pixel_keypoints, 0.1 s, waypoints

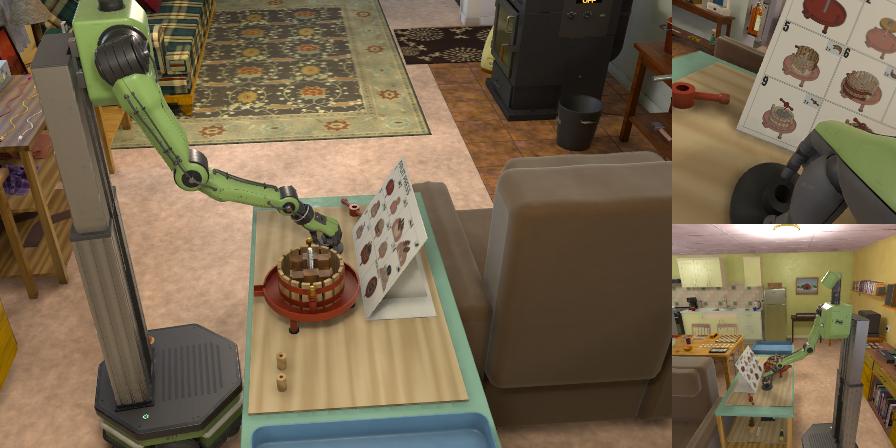R -27 57 2139, 4 69 72, 100 0 -6, 25, tips 15 19 124, 15 74 125, 7 44 74, -10 40 66. Base. Camera 1292, -1 -82 -57

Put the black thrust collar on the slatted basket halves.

R488485500485526500496526500t500507500i500491500m500500500r500500500 B500500500
